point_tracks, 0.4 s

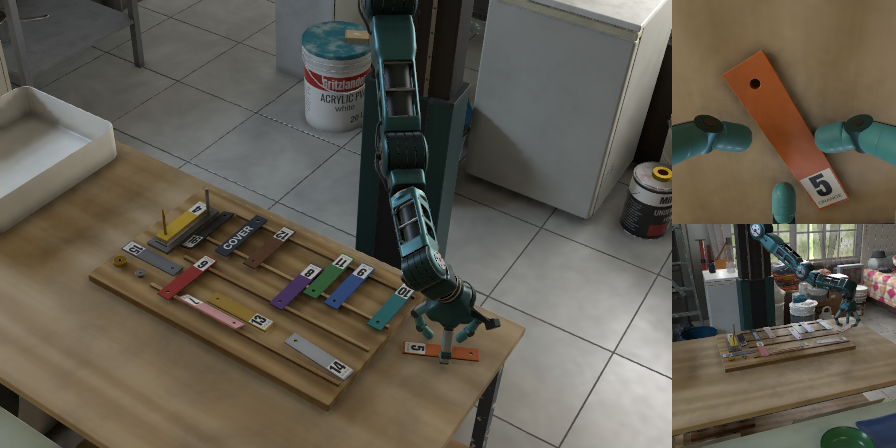R 213 240 1784, -3 76 64, -92 23 -33, 51, tips 0 -34 139, 29 17 139, -29 17 139. Base. Camera 1326, 3 -77 -64
0: (449.9, 301.2, 1.707)
1: (458.6, 339.3, 1.796)
2: (427.0, 349.2, 1.773)
3: (0.000, -0.034, 0.139)
4: (0.029, 0.017, 0.139)
5: (-0.029, 0.017, 0.139)
base: (0.000, 0.000, 0.000)

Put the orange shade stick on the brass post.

0: (449.3, 306.1, 1.716)
1: (456.7, 344.2, 1.804)
2: (427.9, 353.3, 1.783)
3: (0.000, -0.030, 0.137)
4: (0.026, 0.015, 0.137)
5: (-0.026, 0.015, 0.137)
